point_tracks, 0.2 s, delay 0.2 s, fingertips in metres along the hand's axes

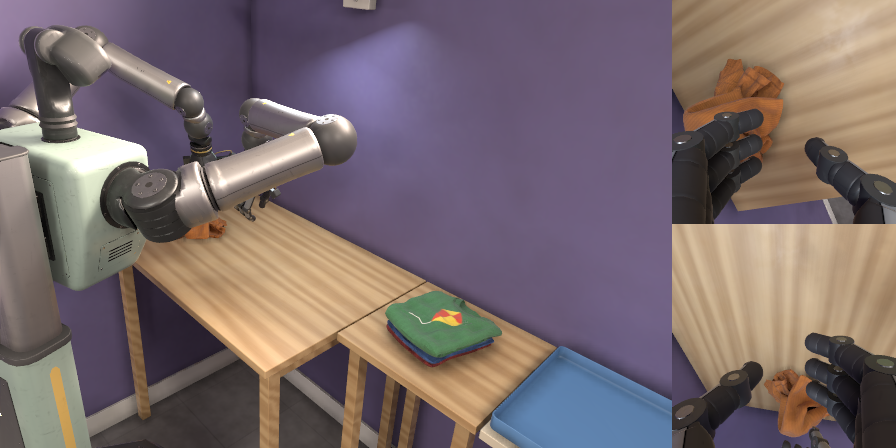R -227 -46 1433, -14 70 70, -67 46 -58, 35, tips 0 -27 145, 23 26 147, 0 25 147, -23 26 147. L -390 -95 1546, -7 76 65, 26 64 -72, 35, tips 0 27 145, 23 -26 147, 0 -26 147, -23 -26 147. Base. Camera 788, 6 -90 -43
0: (255.0, 173.6, 1.348)
1: (261.3, 202.2, 1.449)
2: (246.3, 210.8, 1.417)
3 thumb: (0.000, -0.027, 0.145)
4 index: (0.023, 0.026, 0.147)
5 middle: (0.000, 0.025, 0.147)
6 ring: (-0.023, 0.026, 0.147)
10: (201.7, 158.2, 1.468)
11: (206.5, 197.1, 1.526)
12: (205.1, 186.1, 1.566)
13 thumb: (0.000, 0.027, 0.145)
14 index: (0.023, -0.026, 0.147)
15 middle: (0.000, -0.026, 0.147)
16 ring: (-0.023, -0.026, 0.147)
base: (0.000, 0.000, 0.000)

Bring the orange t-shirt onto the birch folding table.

0: (255.0, 173.6, 1.349)
1: (261.2, 202.2, 1.449)
2: (246.3, 210.7, 1.417)
6 ring: (-0.023, 0.025, 0.147)
10: (203.3, 157.7, 1.487)
11: (208.6, 196.6, 1.543)
12: (206.2, 185.2, 1.586)
13 thumb: (0.000, 0.029, 0.145)
14 index: (0.023, -0.028, 0.147)
15 middle: (0.000, -0.027, 0.147)
16 ring: (-0.023, -0.028, 0.147)
